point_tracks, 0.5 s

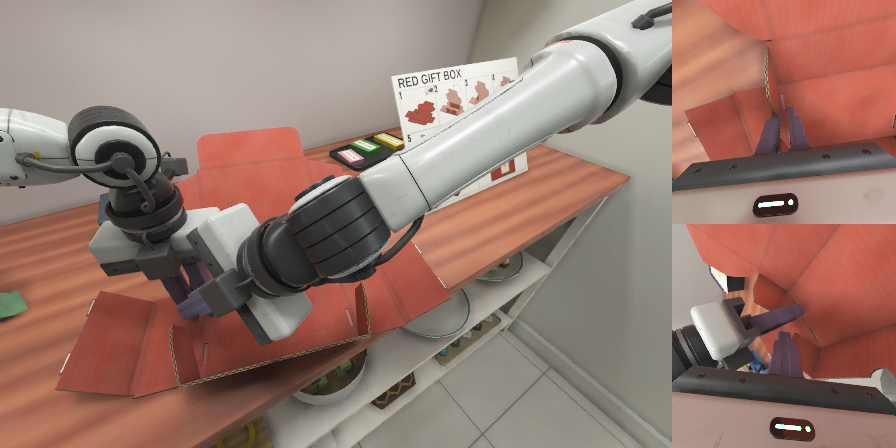R -184 106 352, -72 40 57, 53 84 8, 0. L -203 127 419, 0 77 64, 97 -15 18, 15. Base. Camera 393, 0 -77 -64
0: (240.4, 278.6, 0.284)
1: (186.5, 299.1, 0.351)
2: (195.4, 312.0, 0.353)
10: (171.9, 251.5, 0.342)
11: (213.9, 304.3, 0.422)
12: (189.6, 309.1, 0.416)
base: (0.000, 0.000, 0.000)

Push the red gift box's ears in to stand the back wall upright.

0: (245.8, 260.7, 0.273)
1: (189.3, 286.4, 0.340)
2: (198.7, 299.6, 0.341)
10: (171.1, 249.9, 0.340)
11: (213.4, 303.3, 0.421)
12: (189.0, 308.0, 0.414)
